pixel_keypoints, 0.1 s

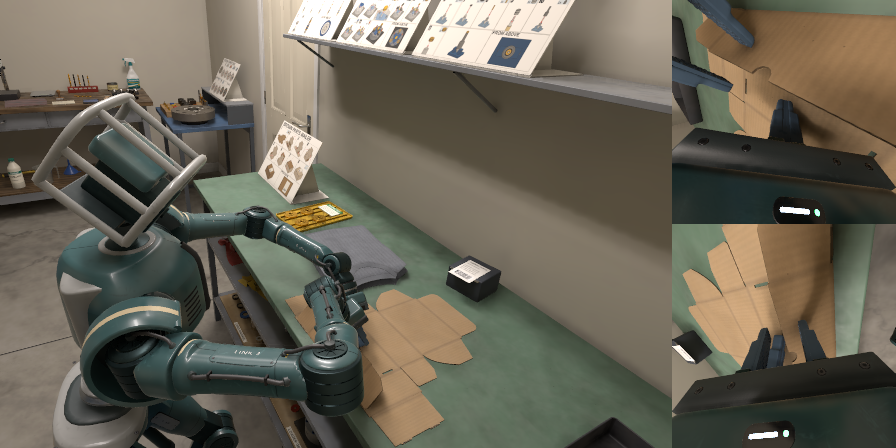R 48 292 1022, 37 71 60, -80 57 -18, 39. L 64 303 1102, 29 94 -17, -38 28 88, 0. Base. Camera 781, 4 -89 -45

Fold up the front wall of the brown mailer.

R492626473518665472502682474 L510610503521678504524677505 B500500500
